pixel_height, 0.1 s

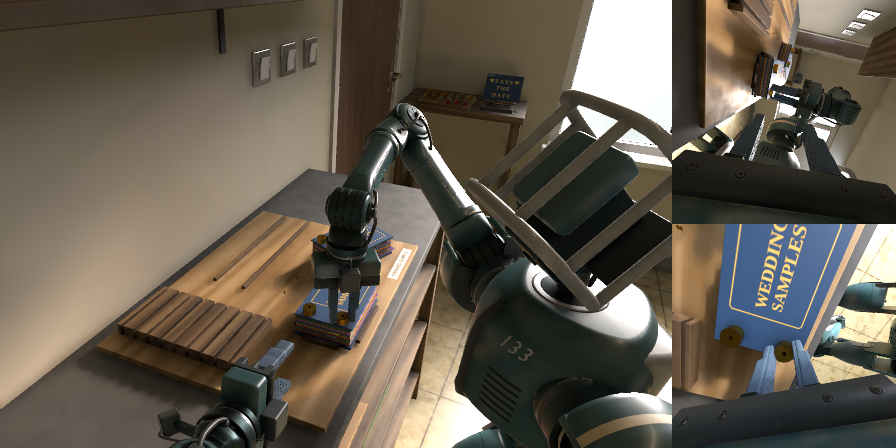R 34 549 699, -1 100 -1, 99 1 17, 22. L -54 487 500, 34 17 93, 6 -99 16, 50. Base. Camera 625, 2 47 88, 100 -4 0

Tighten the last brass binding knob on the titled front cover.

R342313075501453499515 L281367138 B500500500
